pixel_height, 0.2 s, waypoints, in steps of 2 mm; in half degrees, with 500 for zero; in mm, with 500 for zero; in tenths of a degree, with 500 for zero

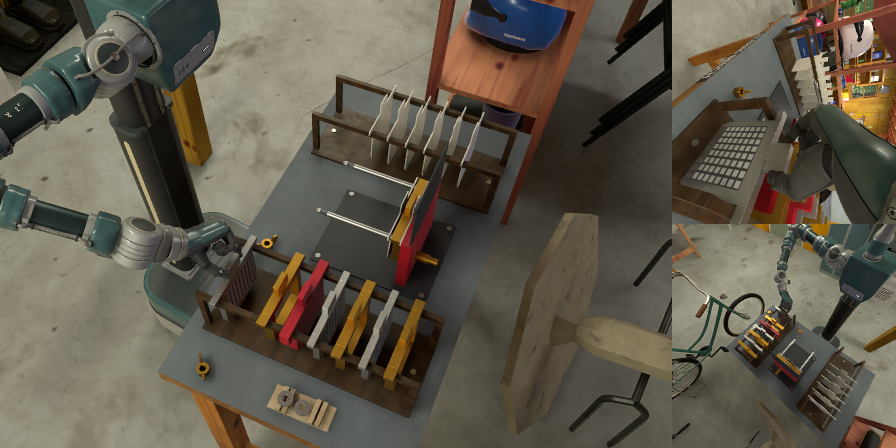R -203 1080 655, 53 82 -20, 39 -3 92, 21, tips 15 22 124, 15 71 125, 7 44 64, -10 41 57, -22 41 52. Base. Camera 2048, 0 82 57, 100 0 0

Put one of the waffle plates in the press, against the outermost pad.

R227248509500501500485t502523494i503478494m500501498r500502499l500500499 B500500500
